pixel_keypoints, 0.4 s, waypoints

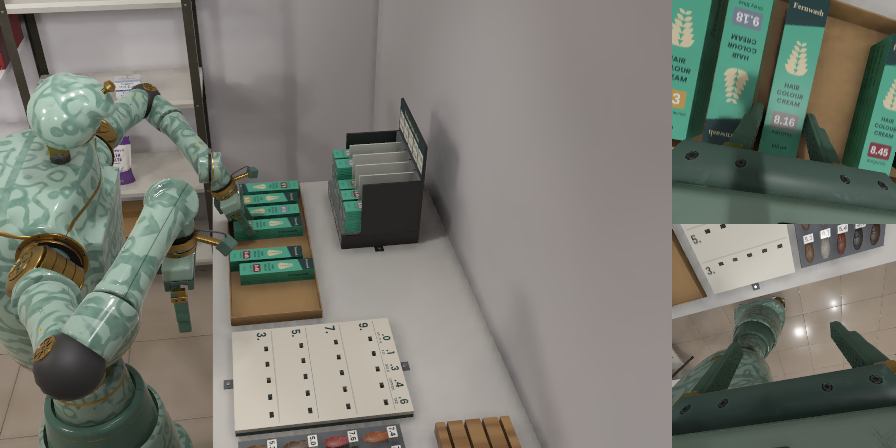R -261 135 1213, -1 80 60, 13 59 -80, 110. L -233 3 1874, 41 69 59, 15 59 -79, 51. Base. Camera 1140, 1 -80 -60

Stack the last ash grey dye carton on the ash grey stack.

R342533500352577500350653500 L391455502414507511414499493 B500500500
